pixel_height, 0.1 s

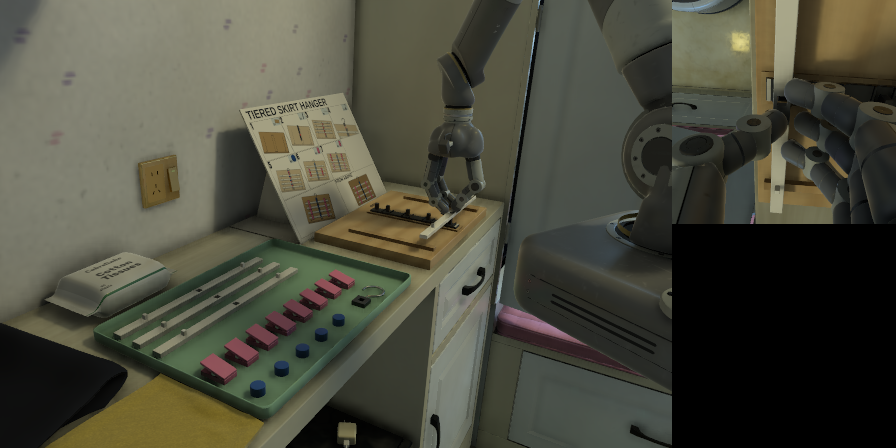R 264 343 1090, 4 100 -3, -86 5 51, 5, tips 0 -9 174, 30 9 176, 0 19 178, -30 9 176. Base. Camera 418, 1 34 94, 100 -2 0

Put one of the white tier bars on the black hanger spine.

R452202073499500499495t500506497i500496498m500500500r500495498 B500500500
